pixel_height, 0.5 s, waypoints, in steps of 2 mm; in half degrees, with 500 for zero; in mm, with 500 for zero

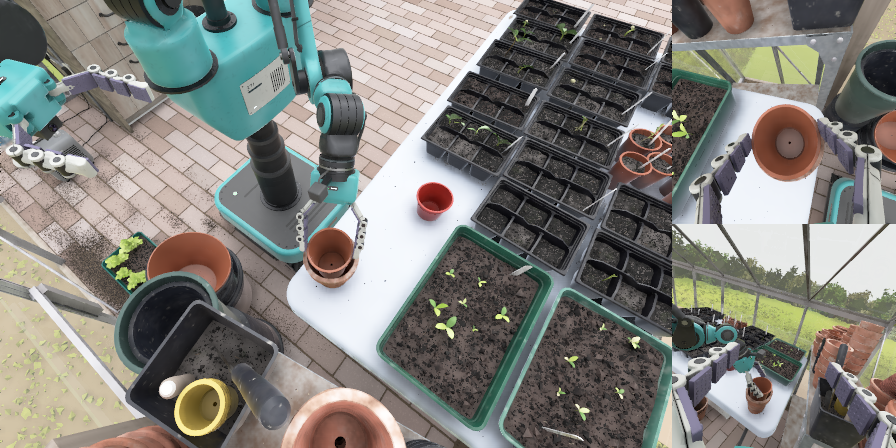R -264 279 284, 96 13 -23, -23 -3 -97, 116. L -26 587 258, -10 80 -59, -99 0 16, 94. Camera 1493, -2 88 47, 100 2 0

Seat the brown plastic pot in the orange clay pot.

R122127607500500500500 L329252441500500500517
